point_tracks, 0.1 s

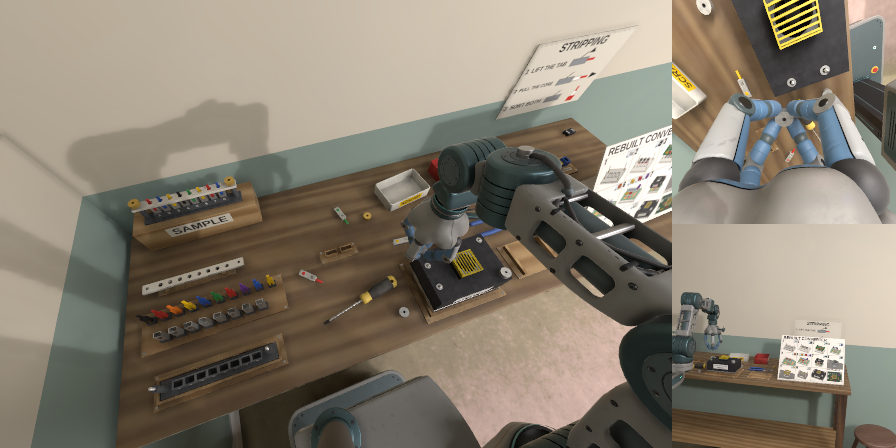R 194 54 606, 0 53 85, -73 58 -36, 17, tips 0 -18 157, 18 0 157, 0 18 158, -18 0 157. Base. Head 70 58. Camera 696, 0 -53 -85
0: (438.3, 218.0, 0.504)
1: (426.0, 242.0, 0.612)
2: (415.8, 252.1, 0.599)
3: (0.000, -0.018, 0.157)
4: (0.018, 0.000, 0.157)
5: (0.000, 0.018, 0.158)
6: (-0.018, 0.000, 0.157)
base: (0.000, 0.000, 0.000)
head: (1.220, 1.012)

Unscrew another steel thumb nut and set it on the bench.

0: (424.9, 213.2, 0.513)
1: (414.5, 241.8, 0.616)
2: (405.5, 244.0, 0.613)
3: (0.000, 0.005, 0.144)
4: (-0.015, 0.000, 0.134)
5: (0.000, -0.019, 0.131)
6: (0.015, 0.000, 0.134)
head: (1.219, 1.012)
